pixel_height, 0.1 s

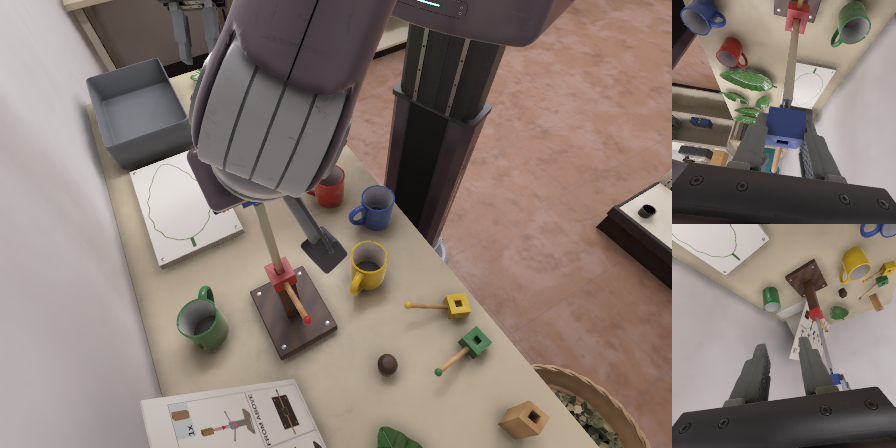R -229 326 562, 5 71 -70, 100 -1 7, 35. L -100 297 262, -30 80 52, -87 0 -49, 37. Base. Camera 694, -2 82 56, 100 2 0

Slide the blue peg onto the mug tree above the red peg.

R199053368 L252186385500500500490 B500500500
